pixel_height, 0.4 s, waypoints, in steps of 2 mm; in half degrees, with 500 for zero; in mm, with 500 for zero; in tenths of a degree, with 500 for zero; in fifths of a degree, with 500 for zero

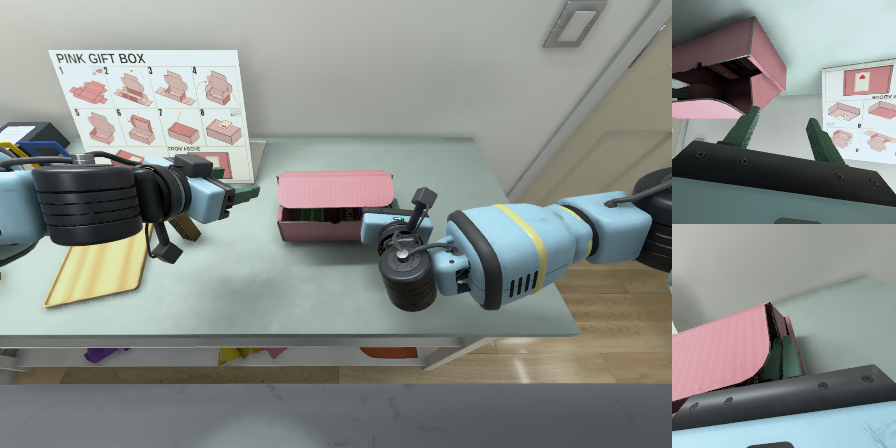R 102 378 351, 2 28 96, 100 7 -4, 1. L -176 309 323, 30 59 75, -88 -14 45, 66. Base. Head 0 53. Camera 1283, 0 80 60, 100 0 0

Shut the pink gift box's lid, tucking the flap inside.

R386197453500500501499 L251167500475543522500 B500500500
